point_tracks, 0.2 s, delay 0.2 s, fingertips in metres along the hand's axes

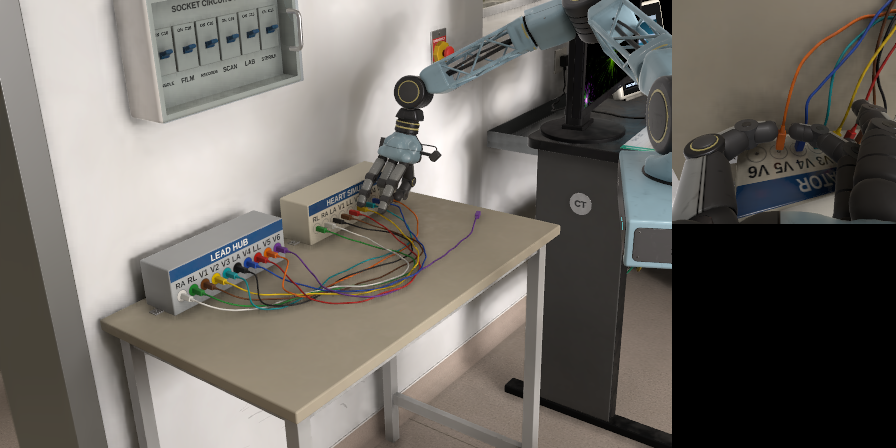R 142 -58 2115, -18 96 21, -55 8 -83, 12, tips 0 -20 157, 30 97 175, 0 16 160, -30 97 175. Base. Camera 799, -6 -92 -38
0: (400.6, 153.7, 2.090)
1: (394.4, 199.8, 2.129)
2: (388.1, 200.6, 2.102)
3 thumb: (0.000, -0.020, 0.157)
4 index: (0.030, 0.097, 0.175)
5 middle: (0.000, 0.016, 0.160)
6 ring: (-0.030, 0.097, 0.175)
base: (0.000, 0.000, 0.000)

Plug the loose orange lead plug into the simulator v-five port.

0: (403.2, 154.8, 2.086)
1: (394.6, 200.8, 2.121)
2: (390.8, 201.3, 2.104)
3 thumb: (0.000, -0.013, 0.157)
4 index: (0.030, 0.125, 0.157)
5 middle: (0.000, 0.010, 0.160)
6 ring: (-0.030, 0.125, 0.156)
